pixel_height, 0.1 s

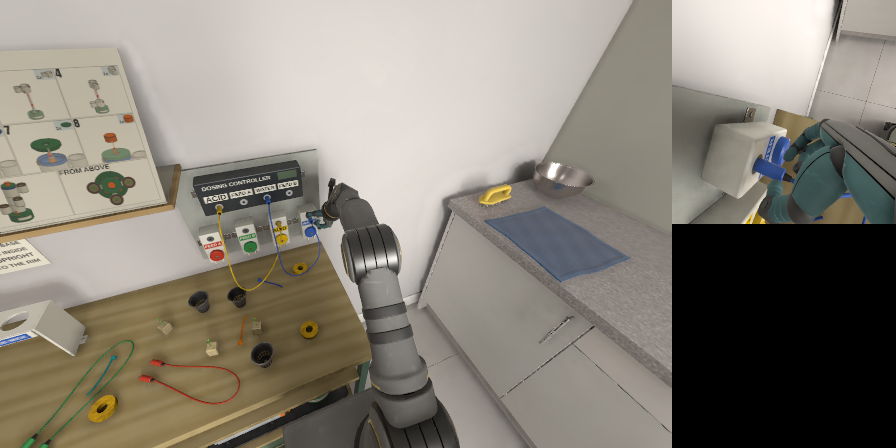R -88 552 676, -87 39 31, 46 87 20, 16, tips 14 20 90, 14 59 92, 5 37 62. Base. Head -20 40. Camera 744, 0 64 77, 100 0 0

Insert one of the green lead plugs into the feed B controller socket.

R315221200500500500501t500500500i501501500m500500500 B500500500
